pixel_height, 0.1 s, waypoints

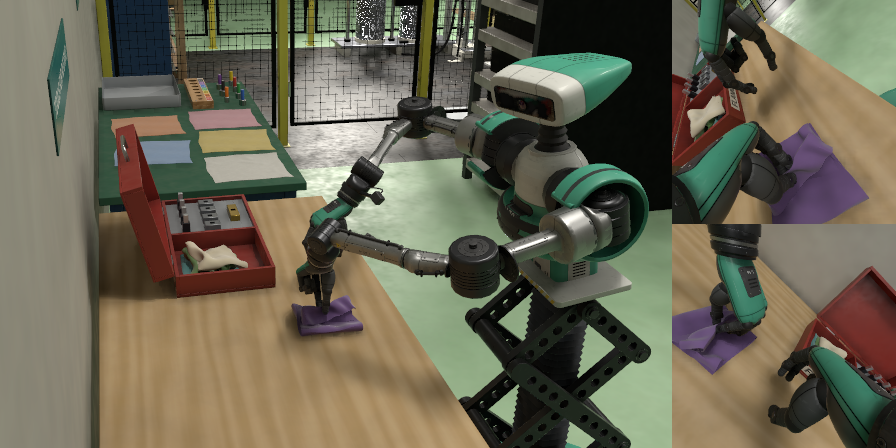R -1 863 1741, -1 100 0, -92 -1 -39, 43, tips 15 18 124, 24 76 125, 6 76 125, -10 40 66, -21 39 59. L -7 917 1582, 5 99 -16, 25 -17 -95, 0, tips 15 -29 124, 23 -43 123, 6 -43 123, -10 -43 56, -22 -42 50. Base. Camera 951, 1 41 91, 100 -2 0

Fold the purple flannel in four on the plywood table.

R327253088500500500500t500500500i500500500m500500500r500500499l500500499 L322307029500500500500t504467487i495512493m498511492r500500500l500500500 B500501500
